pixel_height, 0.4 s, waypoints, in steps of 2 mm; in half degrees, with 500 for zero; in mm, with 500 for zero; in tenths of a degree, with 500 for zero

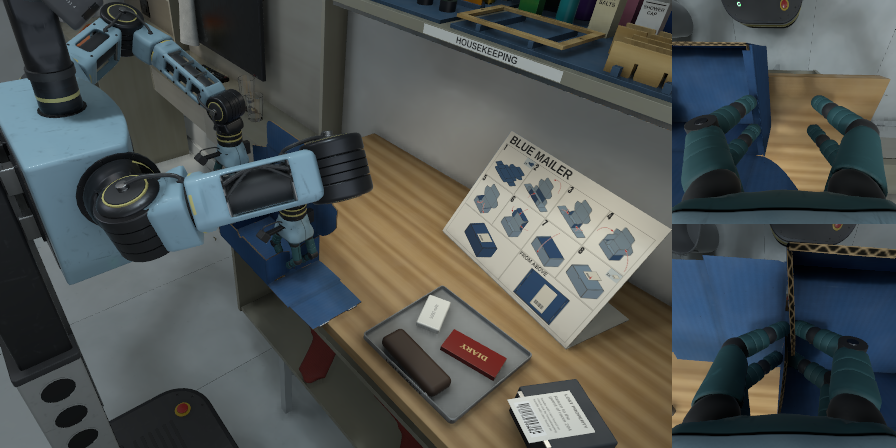R -62 757 843, 2 100 -1, -67 2 74, 1, tips 18 -1 127, 19 16 128, -19 9 125, -19 -9 125. L -223 699 1037, 2 100 -3, -62 4 79, 56, tips 19 36 131, 19 -36 131, -19 -36 131, -19 36 131. Base. Camera 1642, 3 61 79, 100 -4 0

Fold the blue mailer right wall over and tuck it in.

R294246465500499499567t500462504i500530503m500533505r500466506 L235194464500500500499t500500500i500500500m500500500r500500500 B500500500
